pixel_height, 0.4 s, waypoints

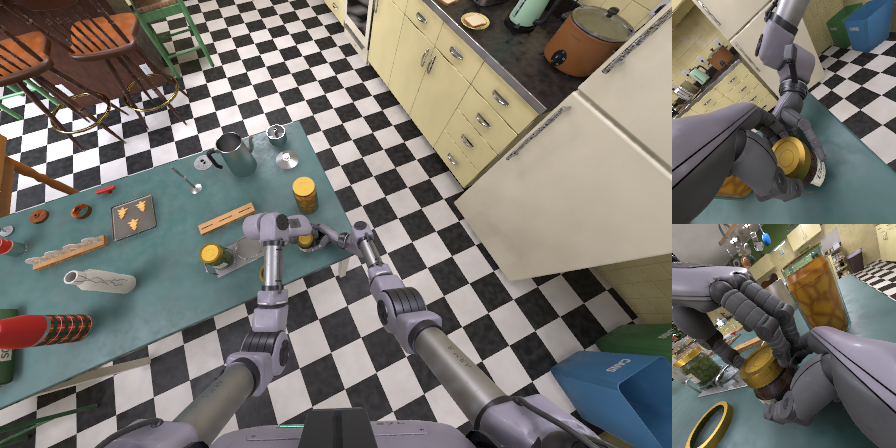R -114 845 258, -86 39 -33, -36 0 93, 59, tips 15 9 125, 24 83 125, 5 84 125, -12 43 55, -28 40 51. L -117 795 256, 0 100 0, -92 0 -40, 58, tips 15 -11 124, 24 -84 125, 5 -83 126, -11 -40 66, -27 -38 59. Base. Camera 888, 0 93 37, 100 0 0

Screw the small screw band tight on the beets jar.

R306240043500501500485t504547486i498475496m500477495r500499501l500500500 L304237091500597500481t504453486i498525496m500524493r500500496l500500497 B500500500
